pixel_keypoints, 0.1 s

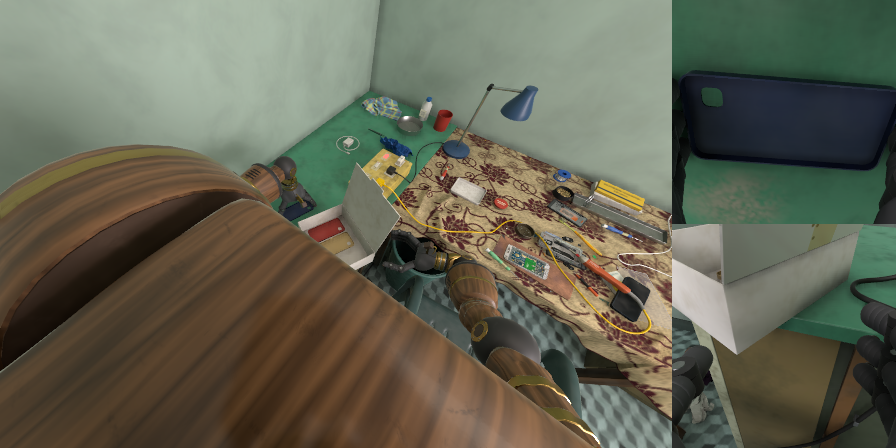R 199 92 802, -91 -19 38, 35 -84 41, 98, tips 0 -59 145, 23 57 146, 0 57 147, -23 57 147. L -165 -65 943, 2 52 85, -84 47 -27, 126, tips 0 81 142, 23 -74 146, 0 -74 147, -23 -74 147. Camera 1498, 0 -53 -85

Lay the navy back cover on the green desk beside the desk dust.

R589549501549561498558513504t500500500i500500500m500500500r500500500 L455448497444488498475464497t500502499i500498500m500498499r500498499
